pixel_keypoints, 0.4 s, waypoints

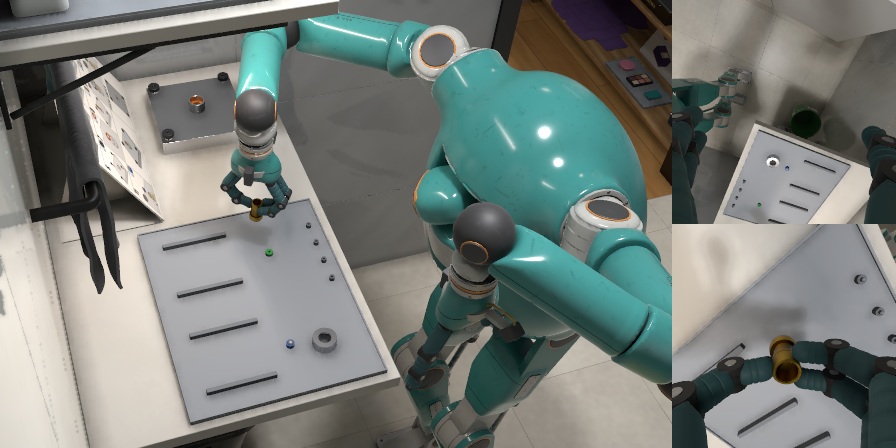R -146 -29 1735, -6 67 74, 96 24 -14, 12, tips 0 -15 129, 12 14 131, -12 14 131. L 158 169 1260, -5 67 74, -76 45 -47, 126, tips 0 75 145, 12 -74 147, -12 -74 147. Base. Camera 1350, 6 -68 -74

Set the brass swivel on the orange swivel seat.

R389308546386379543395382545t500505498i500496498m500494497 L631604500 B500500500
